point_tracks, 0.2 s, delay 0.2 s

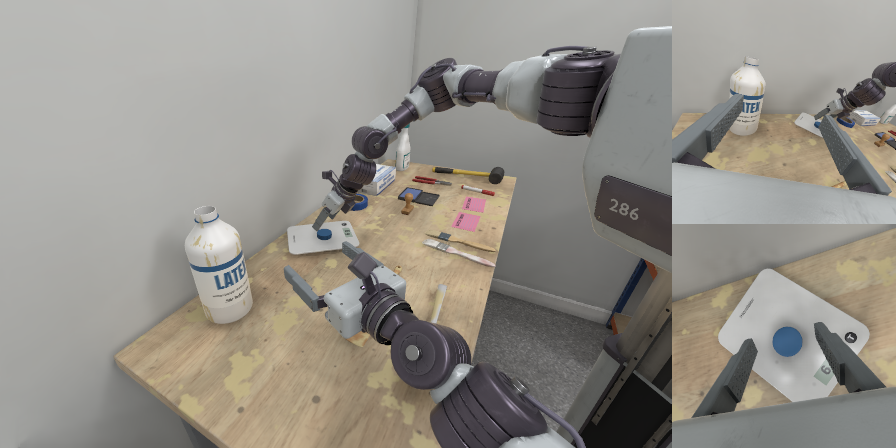R -38 -9 991, -44 60 67, 53 -43 73, 77. L -24 63 519, -59 -38 72, 81 -31 50, 104. Camera 548, -2 -87 -49
0: (340.2, 195.1, 0.911)
1: (314.2, 226.8, 0.956)
2: (331.3, 214.0, 1.027)
10: (368.2, 301.3, 0.434)
11: (349.7, 247.9, 0.550)
12: (287.1, 275.4, 0.488)

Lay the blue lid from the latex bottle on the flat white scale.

0: (345.2, 176.4, 0.874)
1: (315.3, 212.2, 0.908)
2: (337.7, 196.6, 0.999)
10: (368.5, 301.3, 0.433)
11: (349.9, 248.0, 0.550)
12: (287.3, 275.5, 0.488)
